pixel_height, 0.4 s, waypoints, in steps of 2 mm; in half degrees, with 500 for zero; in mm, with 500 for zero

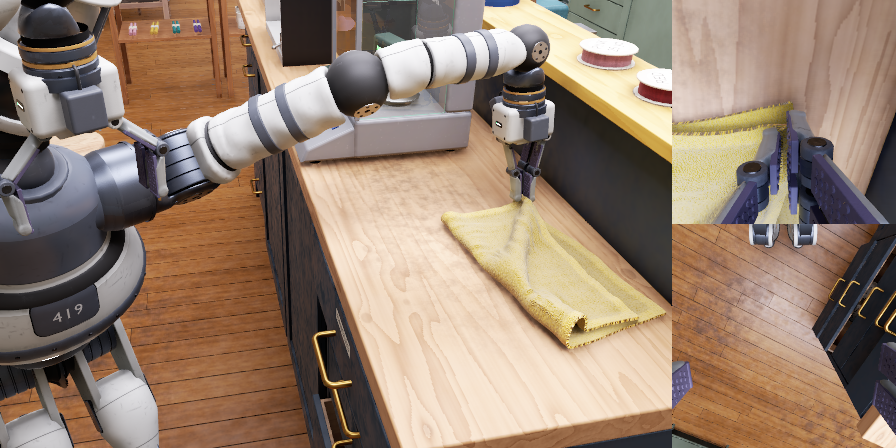R -242 341 582, 0 100 0, 77 0 63, 120. L 304 529 970, 9 99 -8, 94 -6 32, 3. Camera 1469, 0 52 85, 100 0 0

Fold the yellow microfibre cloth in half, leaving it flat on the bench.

R092208564 L514191467500500500498
